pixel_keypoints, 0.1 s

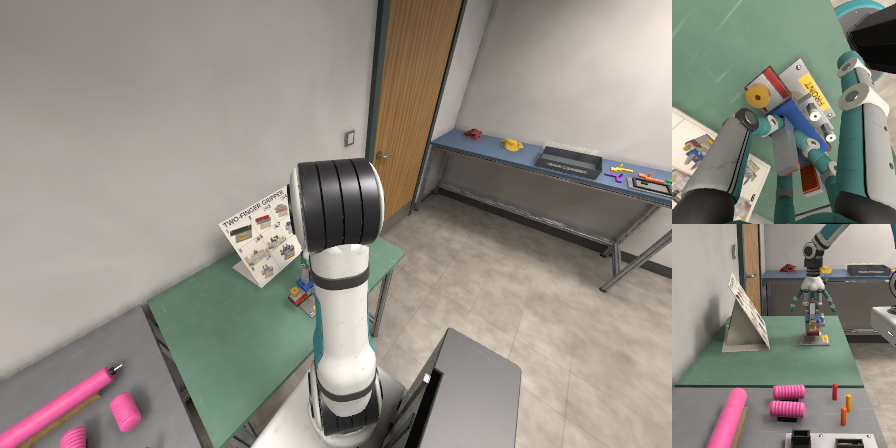R -68 165 823, -2 77 63, -70 44 -56, 16, tips 0 -16 145, 92 -30 144, 8 14 145, -8 14 145, -89 -29 145. Base. Camera 771, 0 -78 -63

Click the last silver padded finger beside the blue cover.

R479531499483563495478568504t500500499i500500500m499500500r501500500l500500500
